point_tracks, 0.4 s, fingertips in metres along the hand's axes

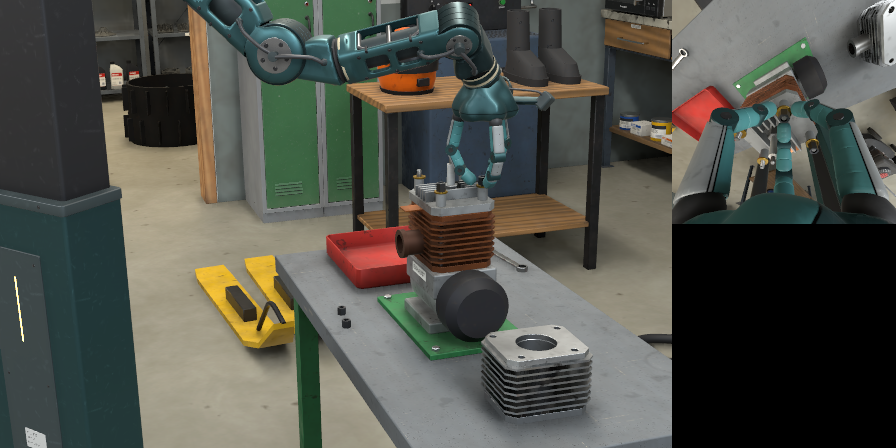R 230 -75 1587, 3 95 30, -69 24 -69, 21, tips 0 -19 152, 16 9 152, -17 10 152. Base. Camera 664, -3 -95 -30
0: (483.9, 98.7, 1.551)
1: (490.4, 172.1, 1.601)
2: (474.7, 177.5, 1.573)
3 thumb: (0.000, -0.019, 0.152)
4 index: (0.016, 0.009, 0.152)
5 middle: (-0.017, 0.010, 0.152)
base: (0.000, 0.000, 0.000)

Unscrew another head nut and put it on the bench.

0: (483.7, 98.6, 1.551)
1: (488.0, 172.9, 1.597)
2: (476.8, 176.7, 1.577)
3 thumb: (0.000, -0.013, 0.152)
4 index: (0.011, 0.007, 0.152)
5 middle: (-0.010, 0.006, 0.153)
